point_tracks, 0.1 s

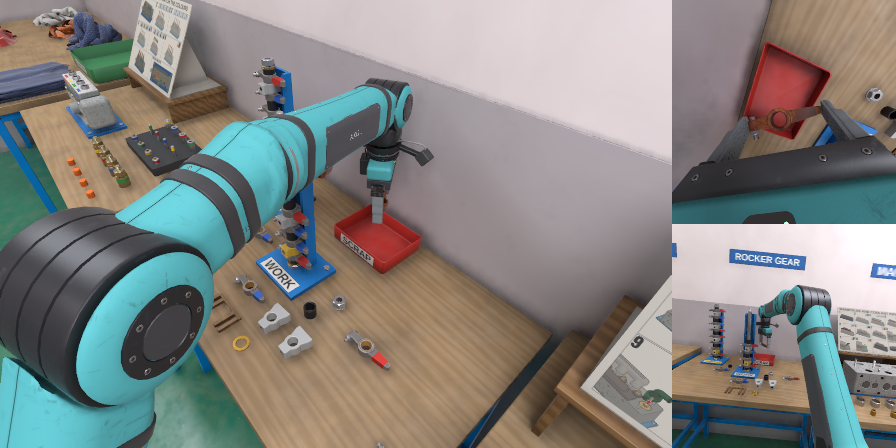R 99 -47 828, 5 76 65, -23 64 -73, 98. Base. Camera 633, 0 -76 -65
0: (382.1, 153.4, 0.750)
1: (384.0, 186.2, 0.871)
2: (376.1, 218.3, 0.785)
base: (0.000, 0.000, 0.000)

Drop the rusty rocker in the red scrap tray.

0: (381.2, 171.3, 0.775)
1: (382.9, 202.0, 0.893)
2: (375.9, 231.9, 0.813)
